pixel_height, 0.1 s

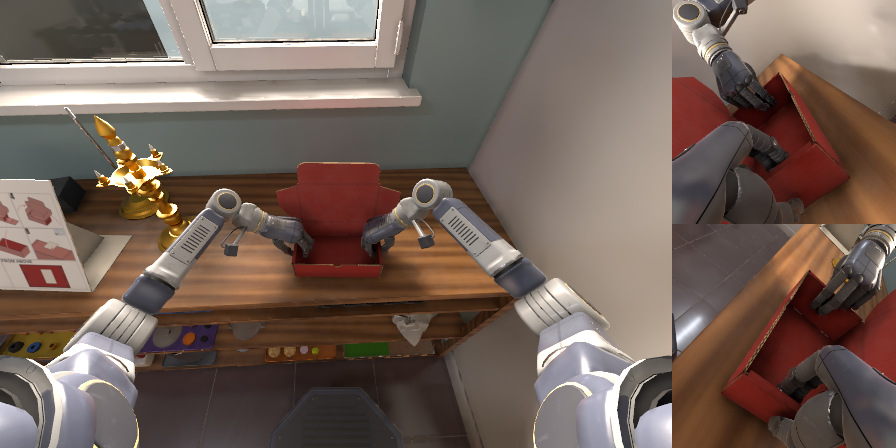R 115 595 394, 6 100 1, -100 6 0, 3, tips 14 34 123, 23 52 125, 5 52 124, -10 43 56, -22 41 52. L -106 593 394, 24 97 3, -97 24 3, 23, tips 15 -26 125, 23 -64 126, 6 -64 125, -10 -41 61, -21 -39 60. Base. Head 0 50. Camera 632, 0 77 64, 100 0 0

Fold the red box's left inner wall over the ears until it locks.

R375252033499500499497t505537481i496481490m499485491r500500500l500500500 L298251038496500500495t500499500i500506500m500505500r500501505l501500500 B500500500
